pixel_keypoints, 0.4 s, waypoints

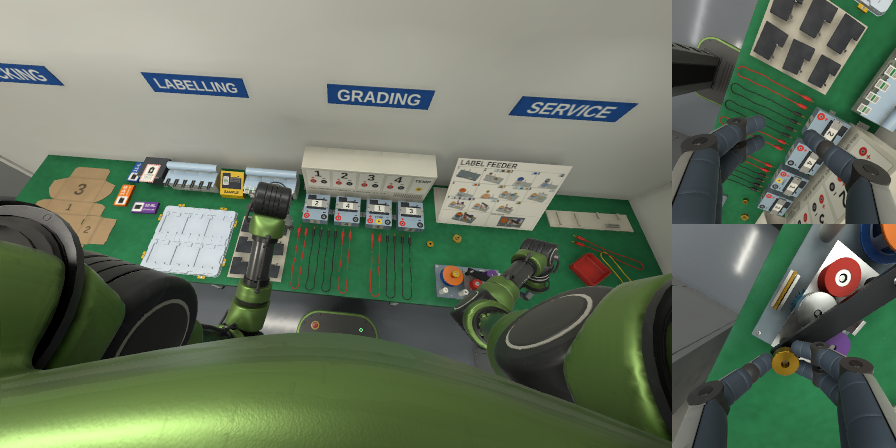R 637 232 907, 0 42 91, -53 -77 36, 19, tips 0 -19 144, 12 16 146, -12 18 147. L -161 -20 781, 0 42 91, -28 -87 41, 38, tips 0 28 145, 12 -27 147, -12 -27 147. Base. Camera 1010, 0 -42 -91

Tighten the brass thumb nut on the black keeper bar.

R694582499669597502671588496t500510497i500492498m500489496 L441460500447476502451503497t500500500i500500500m500500500 B500500500
